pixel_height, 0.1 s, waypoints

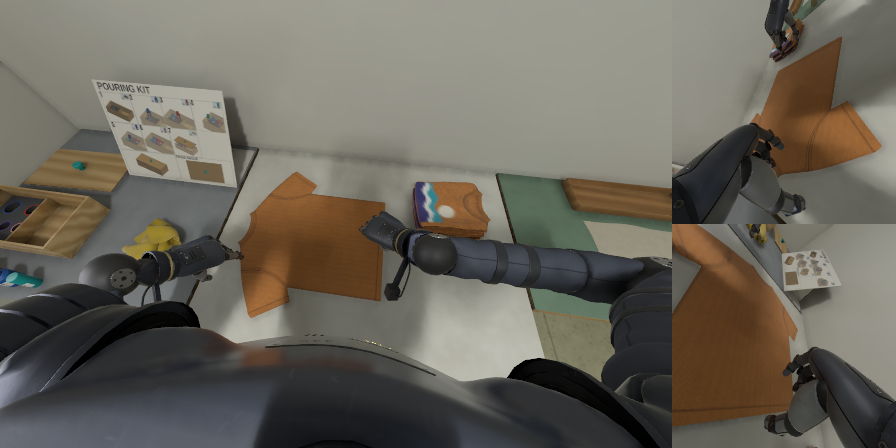R 111 549 271, 15 93 35, -80 -9 59, 41, tips 15 8 125, 15 85 126, 6 43 74, -10 40 65, -22 39 59. L -282 546 189, -7 98 16, -80 4 -60, 49, tips 15 -2 125, 15 -90 126, 6 -44 74, -10 -40 66, -21 -39 60. Base. Head 8 60. Camera 639, 0 87 50, 100 0 0

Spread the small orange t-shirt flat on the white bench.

R374250071502487496496t500507500i500494499m500500498r500500500l501500500 L234274074501511501492t500493500i500508500m500500498r500500499l500500499 B500500500 E501500
